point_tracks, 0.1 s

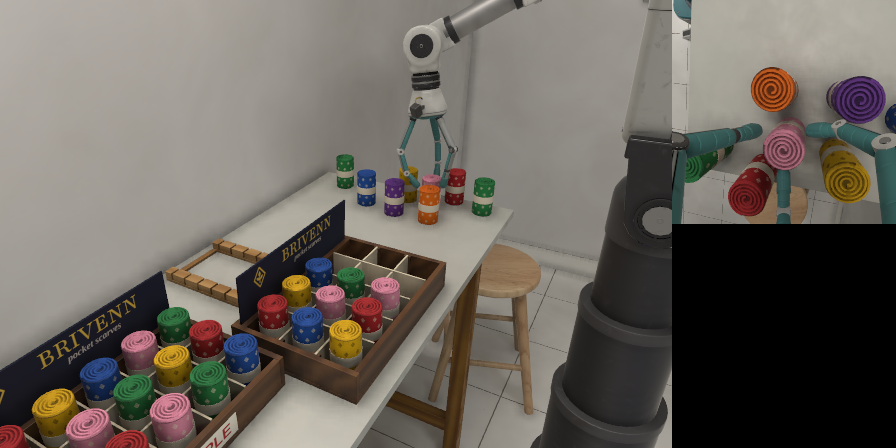R 216 -98 1181, 12 93 33, -57 -21 80, 54, tips 0 -33 199, 29 17 200, -29 16 200. Base. Camera 531, -2 -89 -46
0: (427.6, 126.4, 1.141)
1: (442.9, 182.0, 1.152)
2: (419.6, 177.2, 1.211)
3: (0.000, -0.033, 0.199)
4: (0.029, 0.017, 0.200)
5: (-0.029, 0.016, 0.200)
base: (0.000, 0.000, 0.000)

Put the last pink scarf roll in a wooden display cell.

0: (428.1, 127.5, 1.143)
1: (443.2, 183.1, 1.153)
2: (419.9, 178.2, 1.212)
5: (-0.028, 0.016, 0.200)
